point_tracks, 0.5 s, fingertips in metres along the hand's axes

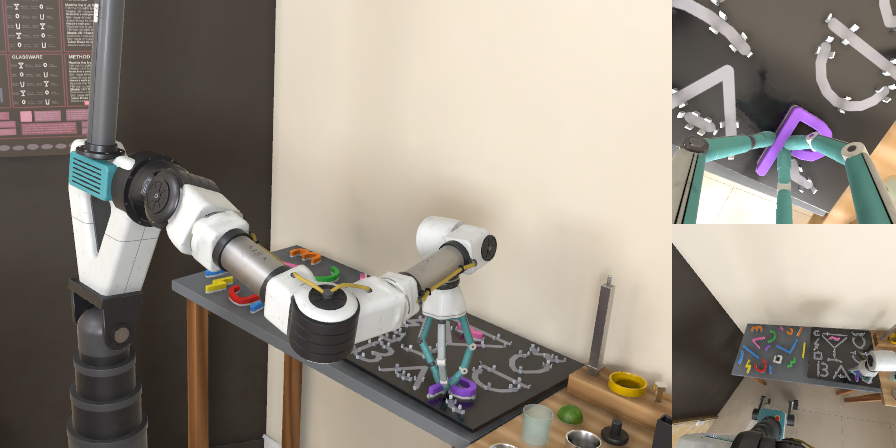R 213 305 1613, 7 96 28, 69 16 -71, 5, tips 0 -17 199, 4 3 199, -4 3 198. Base. Camera 833, 5 -94 -32
0: (444.2, 324.6, 1.579)
1: (441.3, 380.6, 1.622)
2: (451.5, 384.4, 1.604)
3 thumb: (0.000, -0.017, 0.199)
4 index: (0.004, 0.003, 0.199)
5 middle: (-0.004, 0.003, 0.198)
base: (0.000, 0.000, 0.000)

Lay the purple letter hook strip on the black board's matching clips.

0: (444.2, 325.0, 1.579)
1: (441.5, 381.0, 1.621)
2: (451.2, 384.6, 1.605)
3 thumb: (0.000, -0.018, 0.199)
4 index: (0.005, 0.003, 0.199)
5 middle: (-0.005, 0.003, 0.199)
